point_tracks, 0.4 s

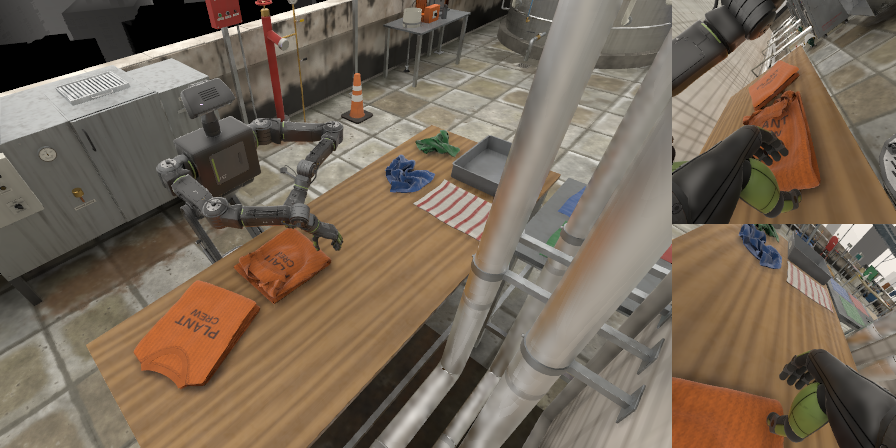R -39 84 1421, -4 75 65, 92 -23 32, 49, tips 15 15 124, 21 79 125, 4 79 125, -13 79 122, -28 82 109. L -183 -16 1534, -1 77 64, 49 -55 67, 50, tips 15 -15 124, 21 -79 125, 4 -79 125, -13 -79 122, -28 -82 109. Base. Camera 1113, -4 -73 -68
0: (325.4, 221.1, 1.342)
1: (316.4, 247.1, 1.410)
2: (333.1, 242.6, 1.431)
3: (0.015, 0.015, 0.124)
4: (0.021, 0.079, 0.125)
5: (0.004, 0.079, 0.125)
6: (-0.013, 0.079, 0.122)
7: (-0.028, 0.082, 0.109)
10: (288.8, 195.5, 1.458)
11: (295.5, 214.7, 1.558)
12: (286.0, 223.9, 1.511)
13: (0.015, -0.015, 0.124)
14: (0.021, -0.079, 0.125)
15: (0.004, -0.079, 0.125)
16: (-0.013, -0.079, 0.122)
17: (-0.028, -0.082, 0.109)
base: (0.000, 0.000, 0.000)

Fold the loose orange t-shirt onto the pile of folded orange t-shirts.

0: (327.5, 220.4, 1.351)
1: (318.7, 246.6, 1.417)
2: (334.9, 241.6, 1.442)
6: (-0.013, 0.080, 0.122)
7: (-0.028, 0.081, 0.109)
10: (291.0, 195.2, 1.464)
11: (297.8, 214.5, 1.564)
12: (287.5, 223.2, 1.518)
15: (0.004, -0.080, 0.125)
16: (-0.013, -0.080, 0.122)
